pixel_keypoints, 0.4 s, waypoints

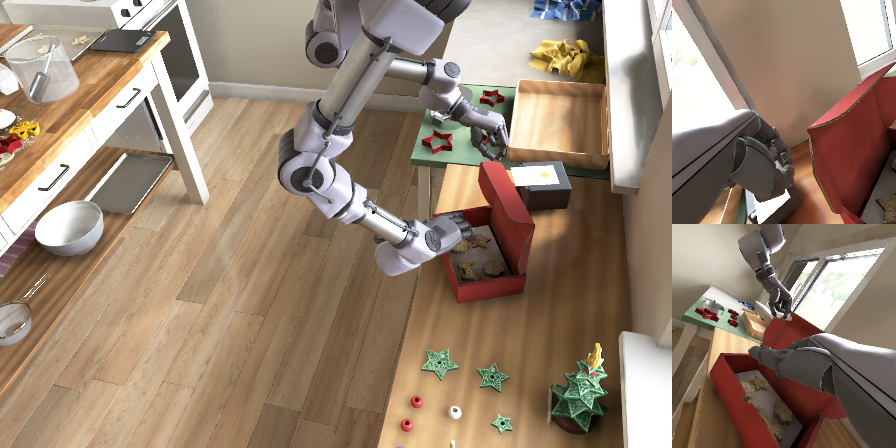R 253 44 1345, 37 36 86, 63 -77 5, 26, tips 76 61 103, 28 122 116, 5 81 123, -15 94 120, -38 95 104. L 405 -171 1457, 36 85 37, -83 12 54, 0, tips 16 -39 120, 21 -53 120, 5 -44 70, -11 -40 62, -27 -38 56. Base. Camera 1138, -10 -70 -70

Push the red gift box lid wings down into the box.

R595500500595549499619505501t444428521i498482508m500463451r504447447l512442459 L645333500t500499499i500500501m500500495r500499495l500499497 B500500500
